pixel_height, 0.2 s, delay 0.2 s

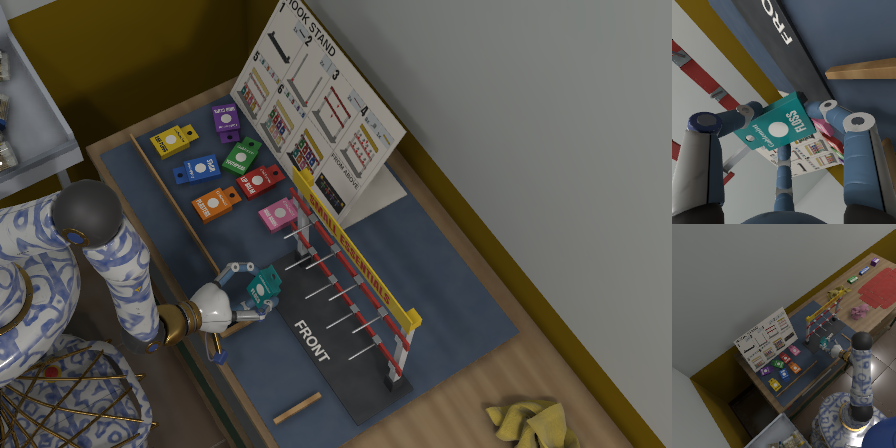R -65 1570 720, 76 41 51, -65 36 67, 57, tips 0 -36 147, 31 18 146, -32 19 146. Base. Camera 1674, 4 87 48, 100 -5 0

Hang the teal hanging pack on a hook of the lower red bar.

R265291103499495484485t500505499i496497499m505497499 B500500500
